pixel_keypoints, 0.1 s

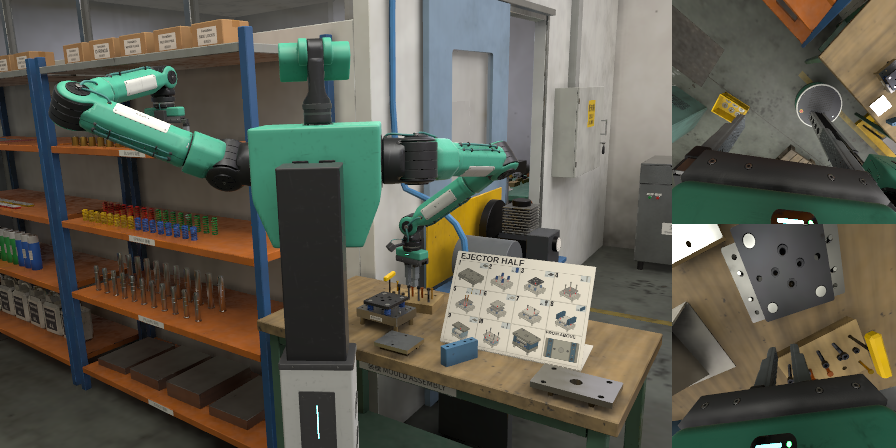R 266 205 2012, 3 98 21, -67 -14 73, 20. L -519 -238 1776, 4 98 21, 99 -2 -11, 110. Base. Camera 773, -4 -98 -22

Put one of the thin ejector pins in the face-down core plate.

R582534518587584518578581518 L329325500 B500500500
